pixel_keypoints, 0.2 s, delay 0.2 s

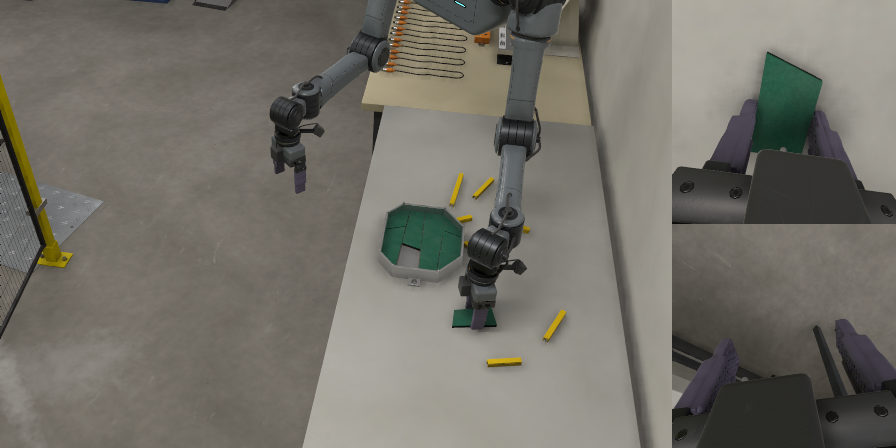R -126 -124 2024, -1 75 66, -57 -54 61, 94. L 319 208 1714, -1 75 66, -7 -66 75, 51. Base. Camera 1301, 1 -75 -66

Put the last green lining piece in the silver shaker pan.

L643574499634614496639643501 B500500500
